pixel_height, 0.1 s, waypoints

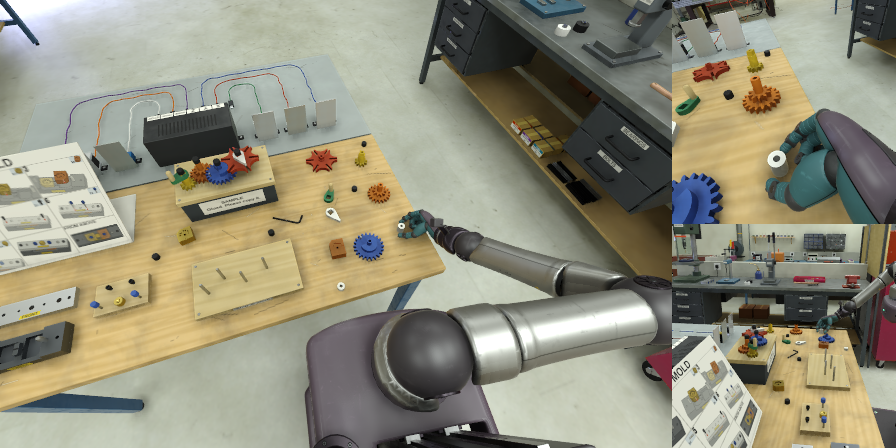R 211 823 505, -70 71 13, 18 0 98, 21, tips 15 22 124, 15 72 125, 6 43 74, -10 40 66, -22 39 60. Base. Camera 837, 0 84 53, 100 0 0

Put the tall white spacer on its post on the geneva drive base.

R401227013500499500499t500502500i500498500m500500500r500500500l501499500 B500501500
